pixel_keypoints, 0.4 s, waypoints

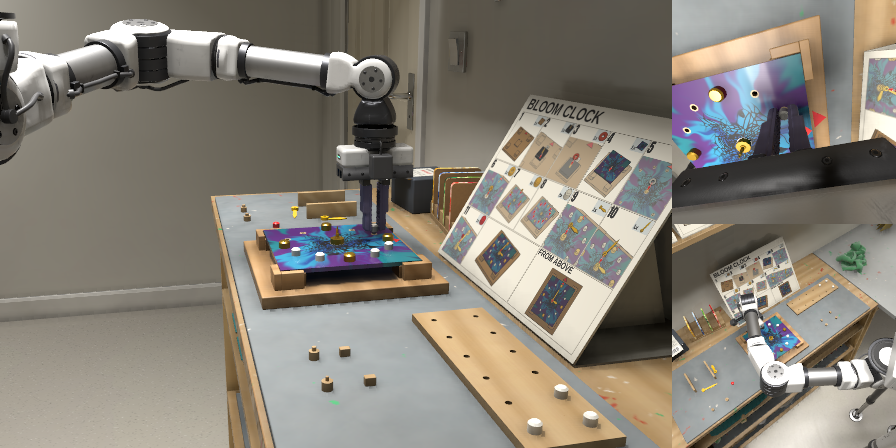R 60 -3 1080, 1 96 27, 98 -6 21, 11. Base. Camera 1182, 0 -96 -27

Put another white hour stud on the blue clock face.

R538392503530506504542504502 B500500500
